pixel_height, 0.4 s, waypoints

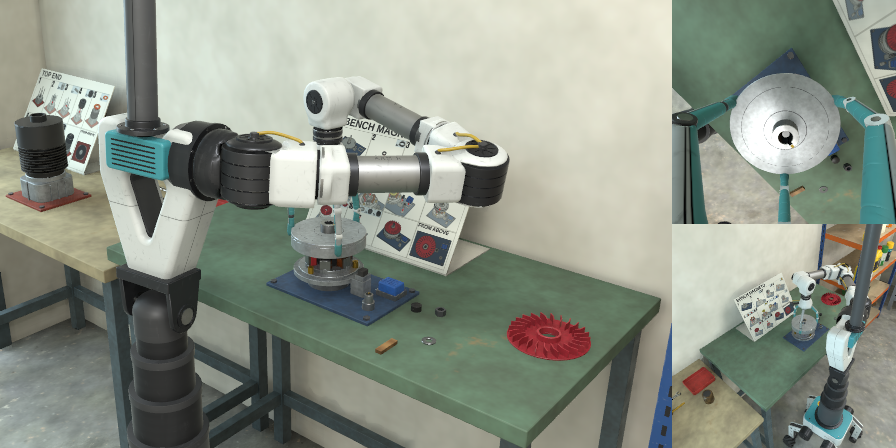R -12 674 1579, 0 100 0, 96 0 -27, 149, tips 0 -80 199, 70 42 200, -71 42 200. Base. Camera 791, 0 38 92, 100 -1 0

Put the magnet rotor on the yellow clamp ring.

R327234117500499500485t500538501i452471500m548471500 B500500500
